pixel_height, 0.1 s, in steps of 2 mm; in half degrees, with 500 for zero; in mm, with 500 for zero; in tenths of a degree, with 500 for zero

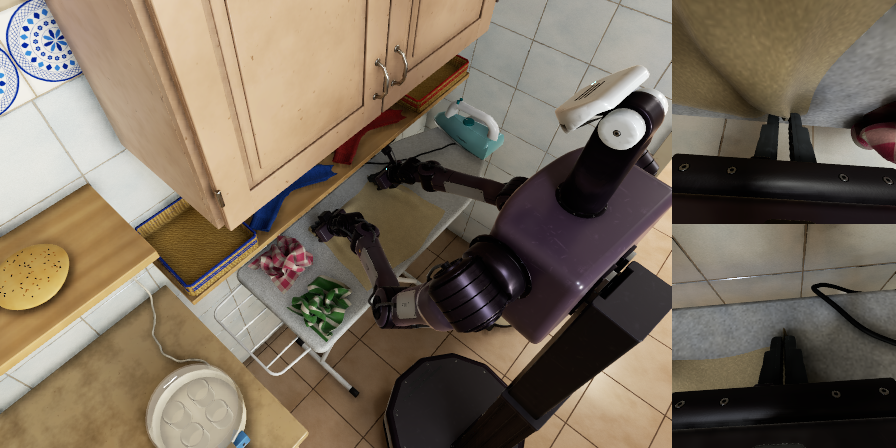R 107 1242 1088, -52 70 48, 68 0 73, 3. L -82 1238 882, -52 71 48, -68 0 -73, 10. Base. Camera 2140, -1 81 58, 100 2 0

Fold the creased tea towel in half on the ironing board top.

R371177449500500500507 L316225451500500500507 B500500500
